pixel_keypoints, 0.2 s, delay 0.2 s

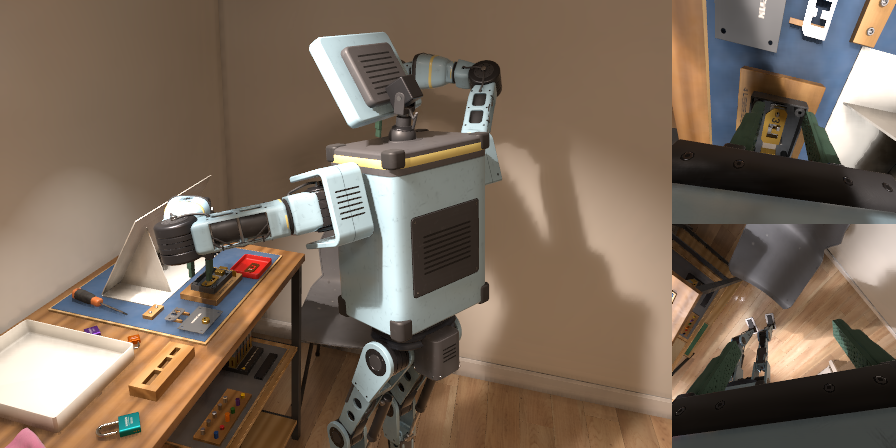R 194 -327 1923, -3 92 40, 78 -22 58, 110. L -396 148 1593, -5 91 41, -96 -16 25, 45. Base. Camera 1728, 3 -91 -40

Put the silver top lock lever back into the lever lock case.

R556310500 L343540456336594457357600457 B500500500
